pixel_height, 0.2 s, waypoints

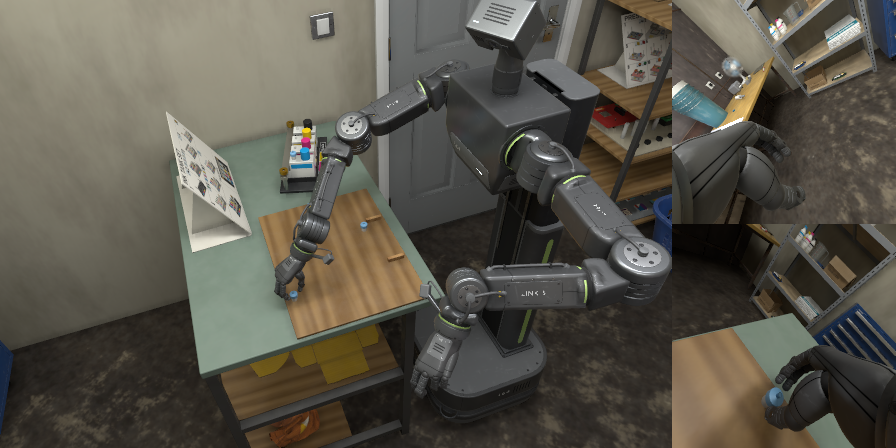R -199 1085 881, 0 100 0, -84 0 -55, 28, tips 13 18 105, 20 59 106, 6 58 106, -8 34 56, -18 33 50. L 110 896 502, 0 100 0, 61 0 80, 39, tips 13 -13 105, 20 -65 106, 6 -65 105, -9 -34 56, -18 -33 50. Base. Camera 1127, -5 69 72, 100 7 0

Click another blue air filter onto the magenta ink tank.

R292293035500500500491t500504500i500494500m500494500r500500499l500500500 L427378230500500500501t500500500i500500500m500499500r500500500l500500499 B500500500
